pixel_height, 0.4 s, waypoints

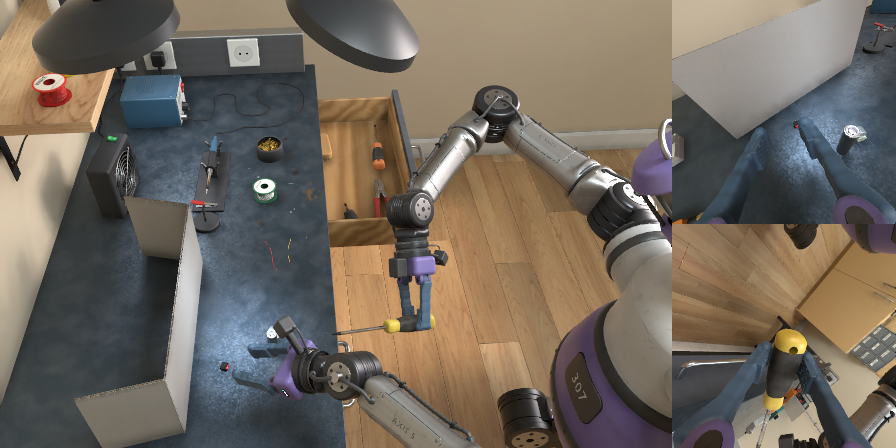R 150 985 702, 6 69 -73, 44 -67 -60, 31. L -144 917 567, -80 47 38, 41 -4 91, 36. Camera 1127, 0 72 70, 100 0 0

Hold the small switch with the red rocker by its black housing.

R416320142499501500479 L232360170497504503500
